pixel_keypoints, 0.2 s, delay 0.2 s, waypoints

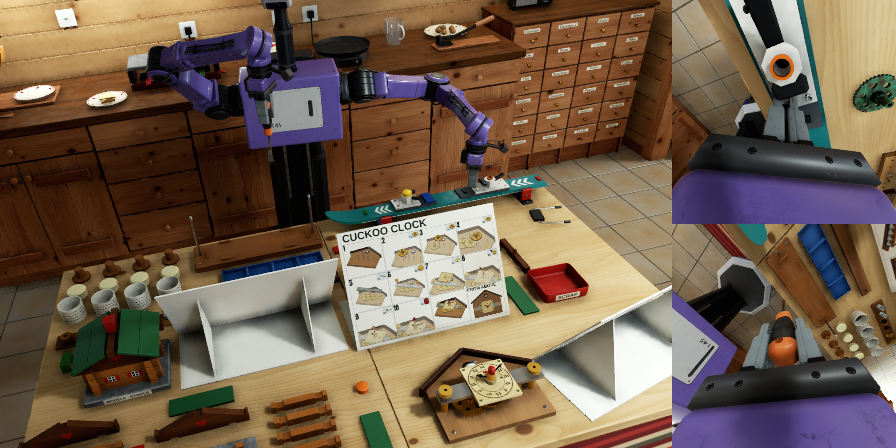R -199 -307 1614, 6 82 57, -26 57 -78, 33. L 462 -140 1910, 5 81 58, -27 57 -77, 8. Base. Camera 1078, -6 -82 -57

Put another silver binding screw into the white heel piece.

R424278500431336492429340508 L638390500634441498635433502 B500500500
